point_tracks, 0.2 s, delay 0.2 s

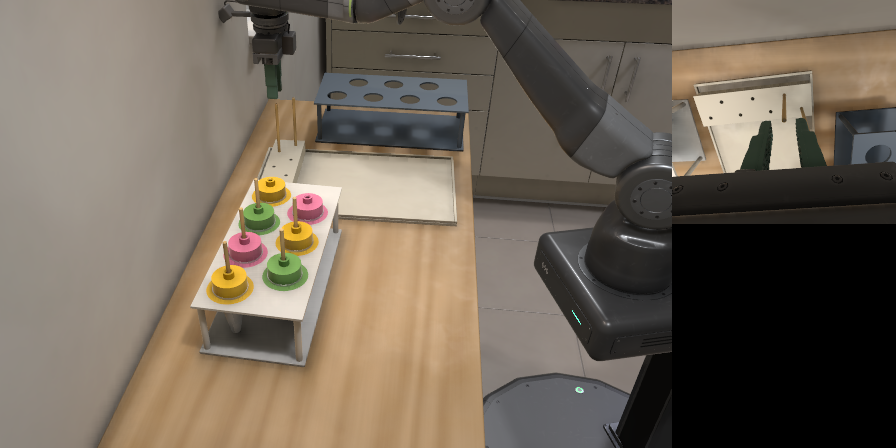R -121 -266 1292, 0 80 60, 14 -59 80, 24. Base. Camera 737, -1 -80 -60
0: (269.5, 27.9, 1.221)
1: (270.9, 92.7, 1.274)
2: (275.7, 83.0, 1.310)
base: (0.000, 0.000, 0.000)

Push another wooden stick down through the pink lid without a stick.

0: (271.4, 45.7, 1.241)
1: (272.8, 108.7, 1.294)
2: (277.4, 98.8, 1.330)
